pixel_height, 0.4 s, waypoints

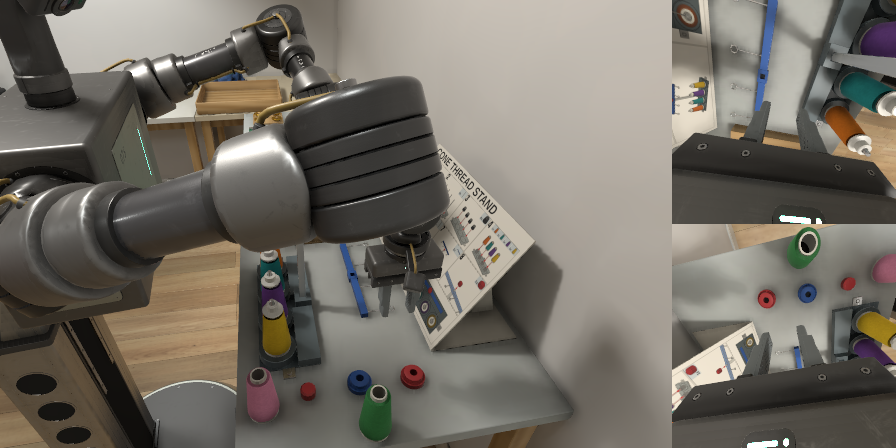R 106 493 466, 0 100 0, -98 0 -21, 36. L -6 526 730, -1 100 0, -98 -1 -18, 38. Base. Camera 675, 0 57 82, 100 -1 0

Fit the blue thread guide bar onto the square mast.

R396305182 L352261054500500499500
